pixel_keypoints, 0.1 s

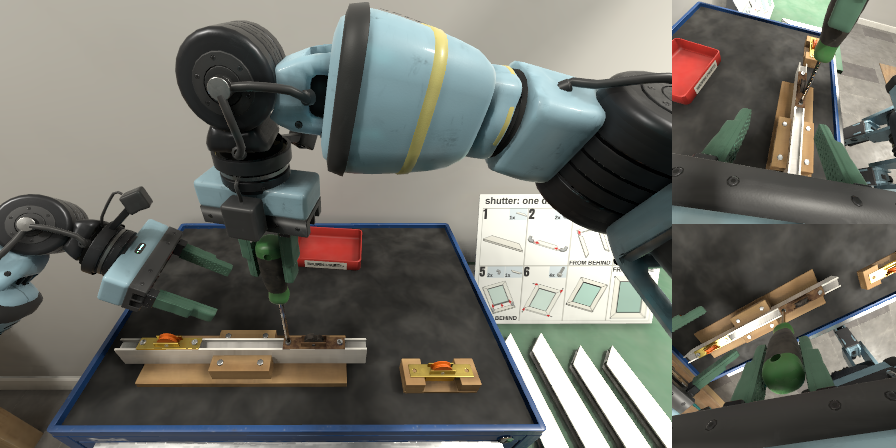R -74 51 359, 1 80 60, 97 14 -20, 33. L -174 93 434, 83 44 35, 0 63 -78, 70. Base. Head 0 38. Camera 481, 0 -79 -61

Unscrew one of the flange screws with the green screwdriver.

R422431506429566485446561526 L290544499368634500388560499 B500500500
